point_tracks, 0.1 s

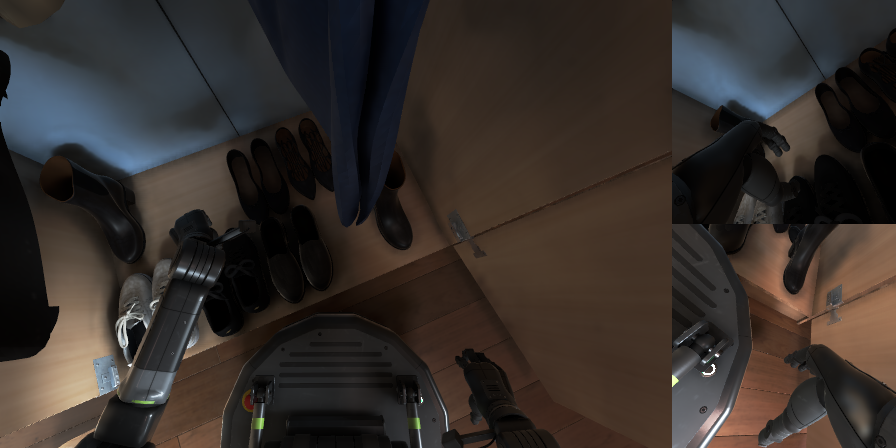R 288 356 635, 13 55 83, -1 -83 55, 96, tips 15 -12 123, 21 104 125, 4 106 125, -13 106 122, -28 102 104. L -297 25 692, -9 26 96, 58 80 -16, 43, tips 15 -18 125, 23 -76 125, 6 -76 125, -10 -40 66, -21 -39 60. Base. Head 0 46. Camera 872, 0 -24 -97
0: (482.9, 380.8, 0.535)
1: (474.1, 418.1, 0.603)
2: (460.2, 357.2, 0.667)
3: (0.015, -0.012, 0.123)
4: (0.021, 0.104, 0.125)
5: (0.004, 0.106, 0.125)
6: (-0.013, 0.106, 0.122)
7: (-0.028, 0.102, 0.104)
10: (190.8, 220.0, 0.576)
11: (217.1, 244.3, 0.687)
12: (203.5, 222.9, 0.697)
13: (0.015, -0.018, 0.125)
14: (0.023, -0.076, 0.125)
15: (0.006, -0.076, 0.125)
16: (-0.010, -0.040, 0.066)
17: (-0.021, -0.039, 0.060)
base: (0.000, 0.000, 0.000)
head: (-0.002, 0.804)

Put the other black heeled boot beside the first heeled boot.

0: (482.9, 380.9, 0.536)
1: (474.0, 418.2, 0.603)
2: (460.1, 357.3, 0.667)
3: (0.016, -0.012, 0.123)
4: (0.021, 0.105, 0.125)
7: (-0.028, 0.104, 0.102)
10: (205.4, 229.9, 0.538)
11: (232.1, 249.0, 0.653)
12: (213.3, 228.6, 0.657)
17: (-0.021, -0.039, 0.059)
